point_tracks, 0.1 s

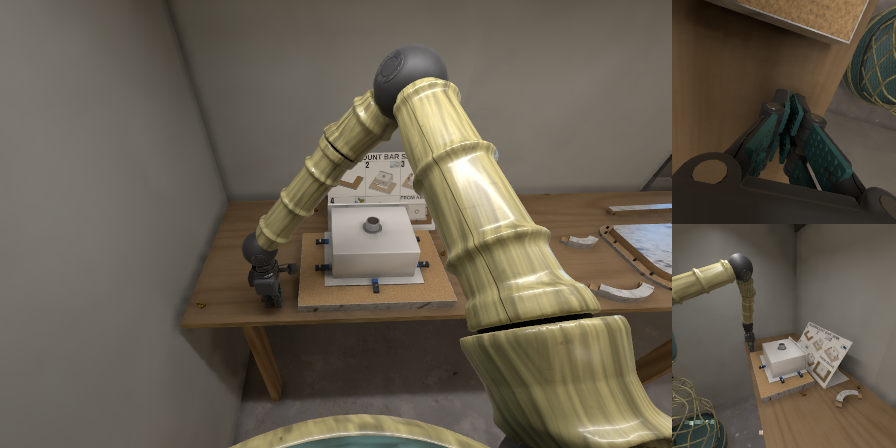R -188 232 858, 0 75 66, 4 66 -75, 3. Base. Head -19 41. Camera 1609, 0 -75 -66
0: (266.1, 275.4, 0.778)
1: (272.8, 297.2, 0.866)
2: (271.8, 303.9, 0.849)
base: (0.000, 0.000, 0.000)
head: (-0.329, 0.720)

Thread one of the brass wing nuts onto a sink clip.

0: (265.7, 274.4, 0.776)
1: (272.4, 296.9, 0.863)
2: (271.6, 302.7, 0.848)
